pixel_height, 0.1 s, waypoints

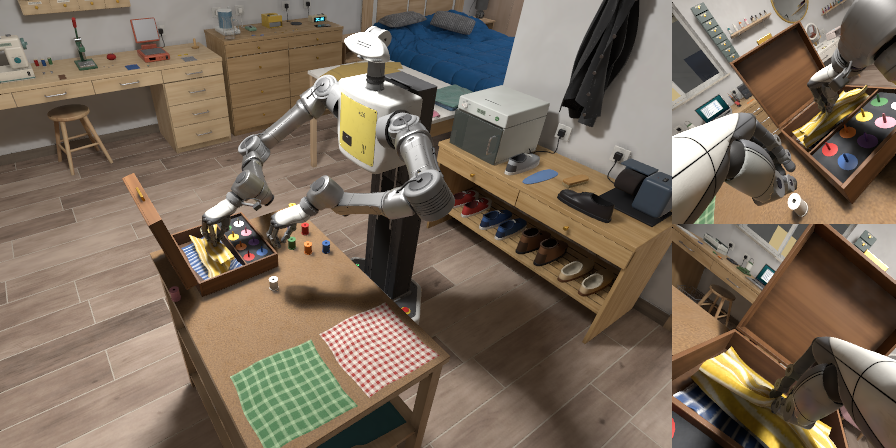R -397 964 1198, -20 97 -16, -77 -26 -59, 0, tips 17 41 134, 26 53 135, 3 51 135, -11 50 131. L -157 887 1119, -20 98 5, 93 17 32, 4, tips 17 -40 134, 24 -60 135, 7 -61 135, -11 -61 132. Base. Camera 1054, 1 59 81, 100 -2 0

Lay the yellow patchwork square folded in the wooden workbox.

R204244089500500500500t504532484i494482491m503491495r500502501 L280238168500501500501t500500500i500500500m500499499 B500500500
